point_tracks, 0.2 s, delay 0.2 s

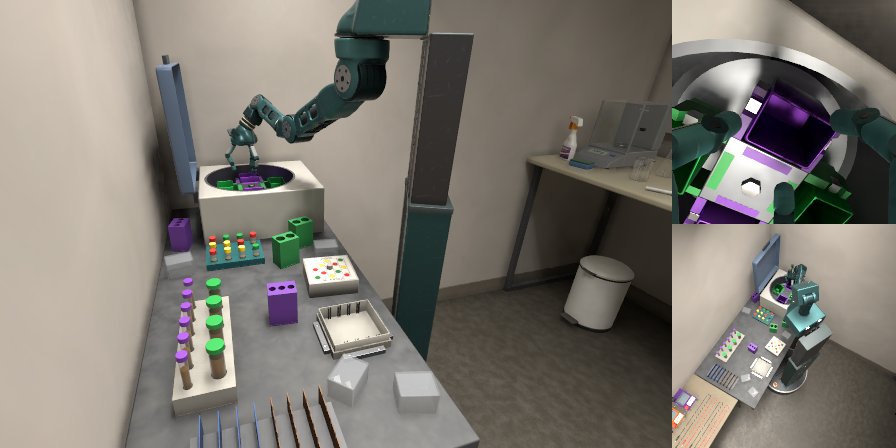R -355 -226 1442, -4 90 43, 95 -10 30, 78, tips 0 -46 152, 43 25 152, -40 23 152. Base. Camera 610, 3 -91 -42
0: (243.1, 135.3, 1.390)
1: (232.5, 166.5, 1.427)
2: (257.9, 165.2, 1.456)
3: (0.000, -0.046, 0.152)
4: (0.043, 0.025, 0.152)
5: (-0.040, 0.023, 0.152)
base: (0.000, 0.000, 0.000)

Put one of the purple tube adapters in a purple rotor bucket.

0: (239.6, 130.1, 1.314)
1: (228.8, 162.5, 1.357)
2: (254.2, 160.9, 1.389)
3: (0.000, -0.045, 0.152)
4: (0.041, 0.023, 0.152)
5: (-0.039, 0.023, 0.153)
